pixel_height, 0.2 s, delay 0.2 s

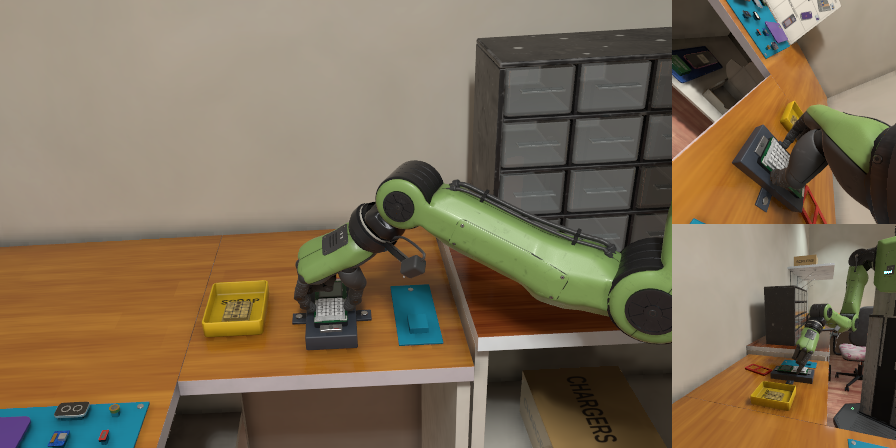R -38 518 797, -2 93 37, -100 -1 -1, 22, tips 15 20 124, 15 72 126, 7 43 69, -10 41 62. Base. Camera 560, -3 44 90, 100 6 0

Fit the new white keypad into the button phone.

R328303042500500500511t500493500i500508500m500500504r500499504 B500500500
